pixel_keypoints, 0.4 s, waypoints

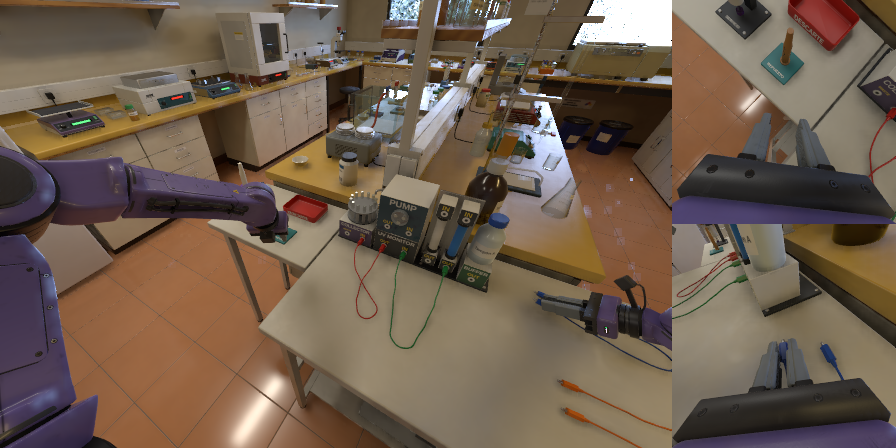R 556 207 650, -59 -2 80, 73 -43 53, 13. L -174 35 721, -2 37 93, 100 -4 4, 36. Base. Camera 1422, 0 -77 -64

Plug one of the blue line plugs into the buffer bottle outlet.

R741644435682609485689606465 L430493500 B500500500
